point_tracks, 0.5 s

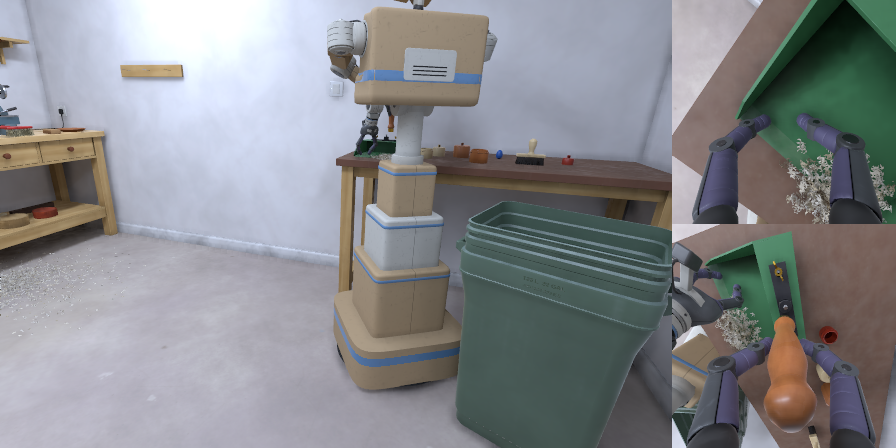R 282 -562 1849, -1 94 33, 60 -26 76, 25, tips 0 -19 146, 0 23 146. L 147 -362 1841, -14 81 57, 93 -9 37, 30, tips 0 23 146, 0 -23 147. Base. Camera 1116, 2 -95 -32
0: (392.0, 86.9, 1.810)
1: (388.5, 112.3, 1.833)
2: (392.8, 112.0, 1.866)
3: (0.000, -0.019, 0.146)
4: (0.000, 0.023, 0.146)
10: (368.8, 128.4, 1.773)
11: (368.6, 151.1, 1.850)
12: (359.7, 151.3, 1.831)
13: (0.000, 0.023, 0.146)
14: (0.000, -0.023, 0.147)
base: (0.000, 0.000, 0.000)

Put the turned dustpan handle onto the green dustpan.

0: (391.9, 86.9, 1.810)
1: (389.1, 112.2, 1.839)
2: (391.9, 112.1, 1.861)
3: (0.000, 0.008, 0.132)
4: (0.000, -0.019, 0.124)
10: (368.7, 129.8, 1.774)
11: (368.5, 152.4, 1.852)
12: (359.7, 152.6, 1.834)
